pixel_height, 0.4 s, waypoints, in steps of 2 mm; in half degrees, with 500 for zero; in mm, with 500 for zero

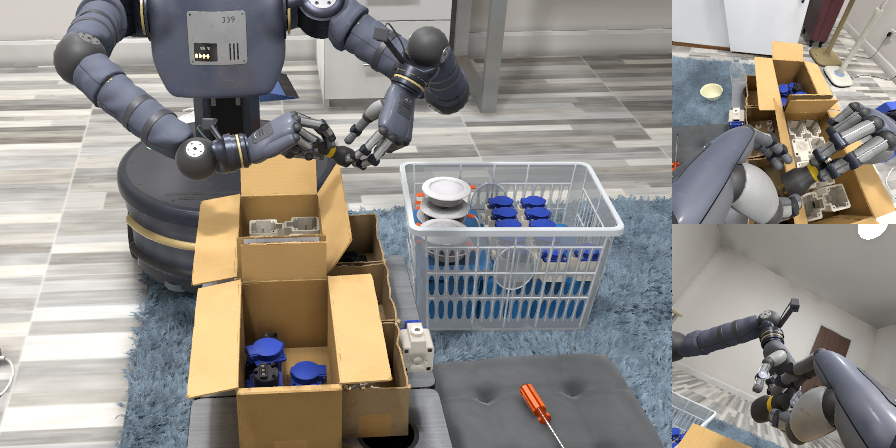R -19 695 1440, 82 51 27, 53 -85 -1, 14, tips 15 31 124, 26 58 125, 7 62 125, -9 41 57, -21 41 53. L 35 702 1448, -69 71 12, -14 -30 94, 37, tips 14 -20 125, 24 -72 126, 6 -73 126, -10 -43 56, -22 -42 51. Camera 1254, 0 51 86, 100 -1 0

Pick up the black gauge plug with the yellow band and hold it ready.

R308138287500500500487t504534484i495483492m499484492r500500499l500501498 L353153282497479506516t500508500i500491500m500491500r500502508l501501506
